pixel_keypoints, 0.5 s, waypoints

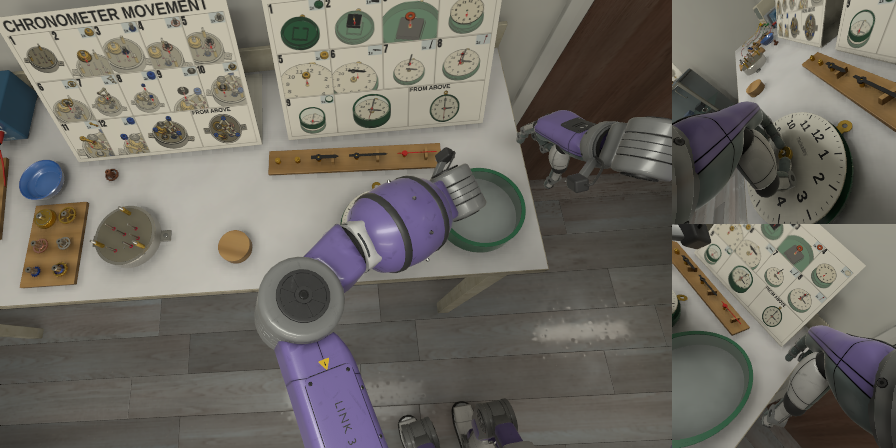R 357 -116 725, 8 33 94, -36 -87 33, 56, tips 15 -2 125, 15 95 125, 6 44 74, -10 40 66. L 85 5 787, 8 32 94, 100 -1 -8, 7, tips 17 -30 106, 18 -60 108, 6 -44 71, -10 -40 63. Base. Camera 777, -8 -32 -94

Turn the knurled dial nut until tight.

R727346500707427501687379499i500501500m500500499r500500500 L543467503543507500539495505t500496499i501507498m500500494r500500495 B500500500
